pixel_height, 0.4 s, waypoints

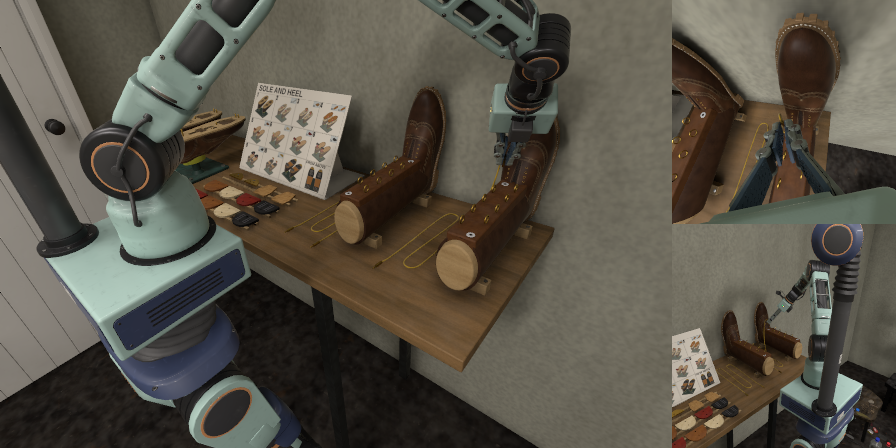R 322 326 721, 17 80 57, 96 1 -29, 6. Base. Camera 534, -4 54 84, 100 8 0

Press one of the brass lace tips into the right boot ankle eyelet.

R508166188500500500494 B500500500
